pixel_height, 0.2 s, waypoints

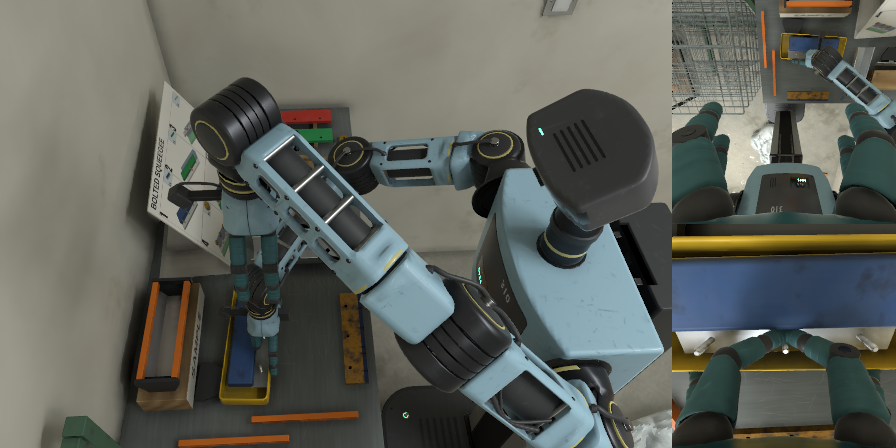R -140 1101 524, 0 100 0, 1 0 100, 0, tips 18 -4 128, 19 7 130, -19 85 121, -19 -84 121. L -94 581 400, 0 100 0, -4 0 100, 112, tips 19 66 131, 19 -66 131, -19 -66 131, -19 66 131. Base. Camera 1125, 1 80 61, 100 -1 0

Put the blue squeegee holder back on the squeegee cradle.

R267335027t500503499i500496498m500498501r501500500 L259248544500500500500 B500500500
